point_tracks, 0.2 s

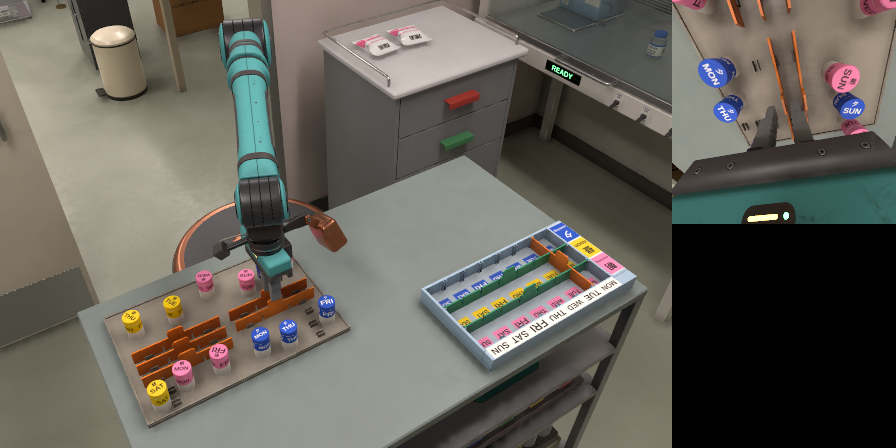R -127 130 1240, 2 75 66, -52 -55 65, 20. Base. Camera 1869, -2 -76 -65
0: (265.5, 244.3, 1.162)
1: (275.5, 295.0, 1.227)
2: (266.4, 282.4, 1.253)
base: (0.000, 0.000, 0.000)

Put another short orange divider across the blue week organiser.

0: (267.4, 253.9, 1.178)
1: (277.1, 303.4, 1.244)
2: (268.1, 290.8, 1.270)
